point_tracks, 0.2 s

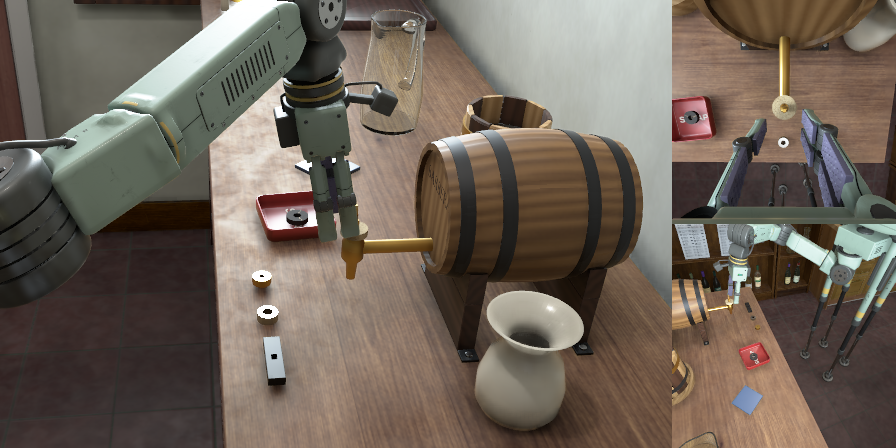R -2 -14 949, 13 83 55, 15 53 -84, 44. Camera 637, 6 -85 -52
0: (318.4, 117.1, 0.883)
1: (328.9, 196.6, 0.975)
2: (337.4, 225.3, 0.922)

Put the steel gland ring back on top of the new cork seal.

0: (278.9, 122.5, 0.880)
1: (294.0, 202.0, 0.972)
2: (300.5, 230.8, 0.918)
